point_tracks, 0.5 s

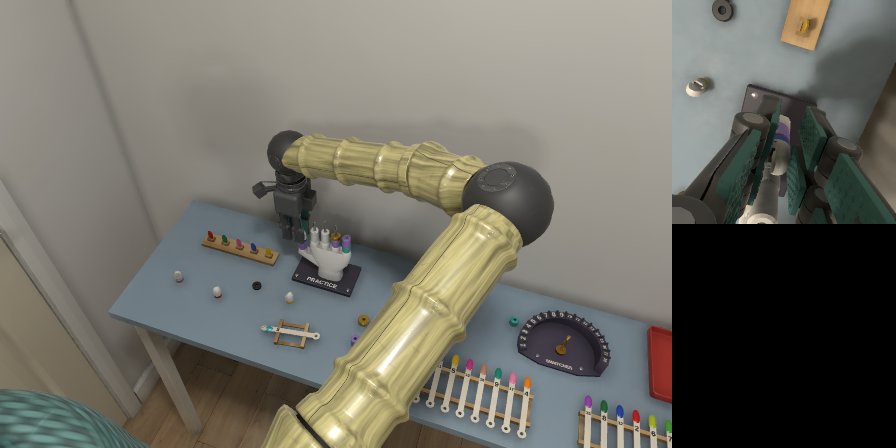R -92 15 1217, 0 67 74, 34 -70 63, 17. Base. Camera 1824, 0 -68 -74
0: (291.7, 191.8, 1.129)
1: (291.7, 235.1, 1.206)
2: (298.0, 223.8, 1.229)
base: (0.000, 0.000, 0.000)

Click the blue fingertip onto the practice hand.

0: (292.2, 191.5, 1.128)
1: (291.0, 236.4, 1.202)
2: (299.1, 222.0, 1.232)
